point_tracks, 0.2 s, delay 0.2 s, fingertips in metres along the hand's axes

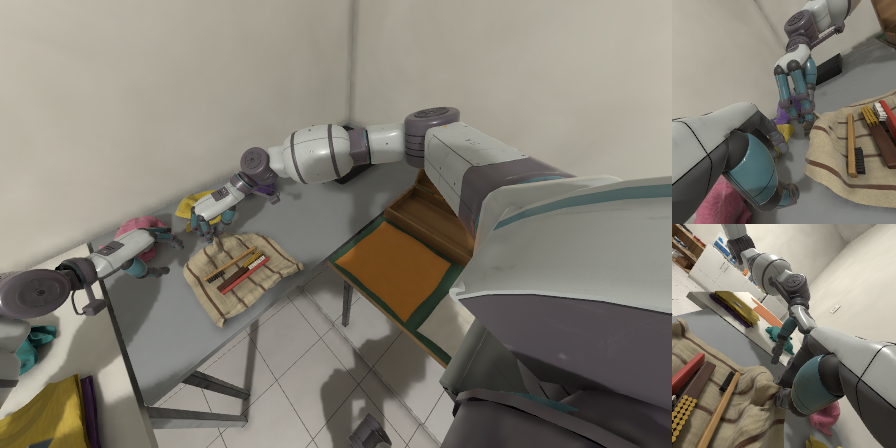R -366 33 656, -42 71 56, -66 18 -73, 0, tips 21 47 154, 30 63 155, 6 60 154. L -463 93 621, 8 34 94, -24 92 -32, 50, tips 21 -23 153, 30 -93 155, 6 -93 155. Base. Head -45 48. Camera 1408, 0 -67 -74
0: (214.8, 203.2, 0.588)
1: (213.4, 233.7, 0.663)
2: (206.1, 235.2, 0.648)
3 thumb: (0.021, 0.047, 0.154)
4 index: (0.030, 0.063, 0.155)
5 middle: (0.006, 0.060, 0.154)
10: (126.9, 245.5, 0.509)
11: (162.1, 268.7, 0.610)
12: (174.0, 244.5, 0.632)
13 thumb: (0.021, -0.023, 0.153)
14 index: (0.030, -0.093, 0.155)
15 middle: (0.006, -0.093, 0.155)
base: (0.000, 0.000, 0.000)
head: (-0.784, 0.839)

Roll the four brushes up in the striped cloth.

3 thumb: (0.024, 0.069, 0.146)
4 index: (0.029, 0.048, 0.149)
5 middle: (0.007, 0.054, 0.151)
10: (140.8, 247.7, 0.524)
11: (172.7, 270.2, 0.625)
12: (183.0, 246.1, 0.647)
13 thumb: (0.021, -0.022, 0.153)
15 middle: (0.006, -0.093, 0.154)
